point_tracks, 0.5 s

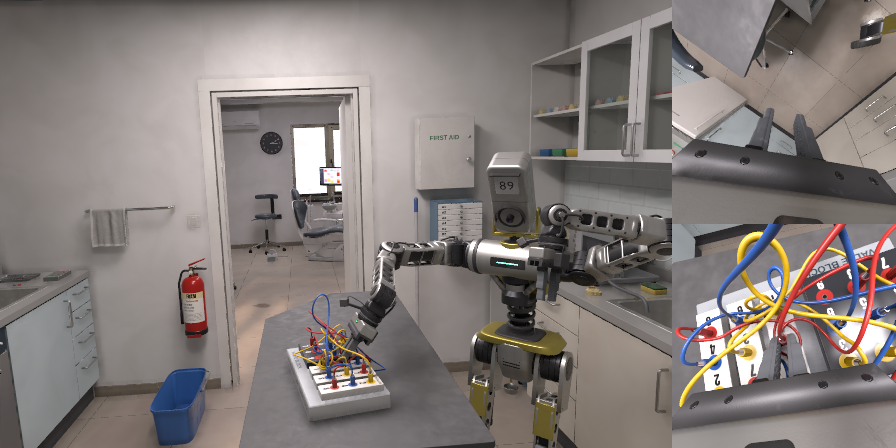R 22 382 1383, -55 84 2, -17 -13 98, 11. L 541 185 1230, -13 99 -4, 90 13 42, 29. Base. Camera 679, -4 -99 -15
0: (365.3, 320.7, 1.381)
1: (343.6, 357.4, 1.368)
2: (341.6, 353.2, 1.398)
10: (550.7, 248.8, 1.235)
11: (552.3, 295.8, 1.240)
12: (538.7, 294.5, 1.220)
base: (0.000, 0.000, 0.000)

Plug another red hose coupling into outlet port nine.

0: (363.2, 328.8, 1.382)
1: (343.8, 366.2, 1.377)
2: (342.4, 363.2, 1.396)
10: (550.6, 249.4, 1.235)
11: (552.2, 296.4, 1.241)
12: (538.5, 295.1, 1.220)
